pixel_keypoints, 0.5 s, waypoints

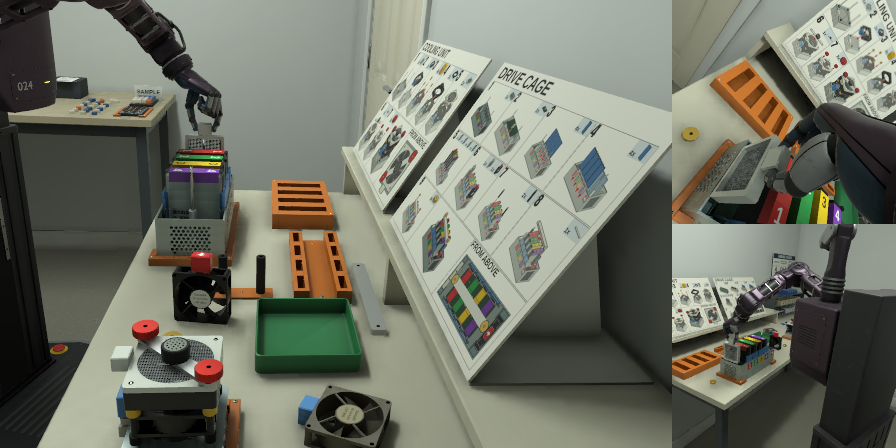R -277 -207 1197, -5 98 20, 99 2 12, 14, tips 12 21 104, 13 57 105, 6 38 53, -9 35 47, -18 35 43. Base. Camera 458, 6 -93 -37

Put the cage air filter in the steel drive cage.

R369284503365371504374371503t501509498i501492498m500500500r500500500l501499501 B500500500
